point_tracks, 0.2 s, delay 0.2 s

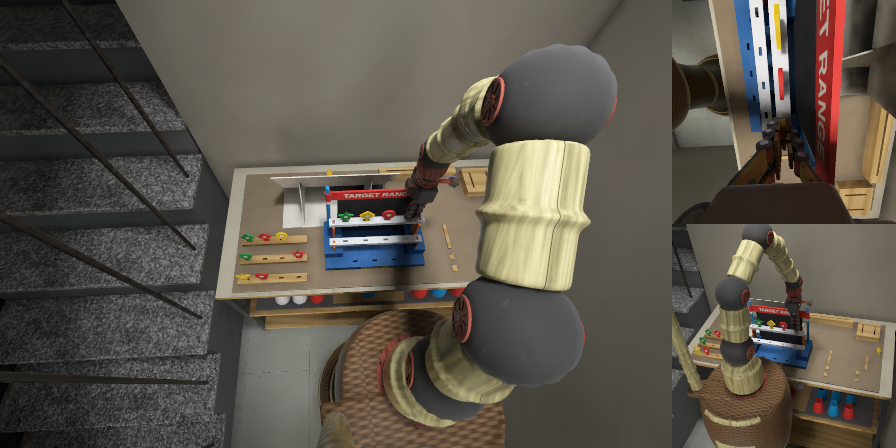R 243 -38 957, -1 48 88, -4 -88 48, 5. Base. Camera 1036, 0 -48 -88
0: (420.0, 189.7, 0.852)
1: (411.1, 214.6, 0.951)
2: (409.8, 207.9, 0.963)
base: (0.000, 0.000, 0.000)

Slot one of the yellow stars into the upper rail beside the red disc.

0: (419.3, 191.2, 0.858)
1: (410.4, 215.0, 0.958)
2: (409.4, 209.7, 0.968)
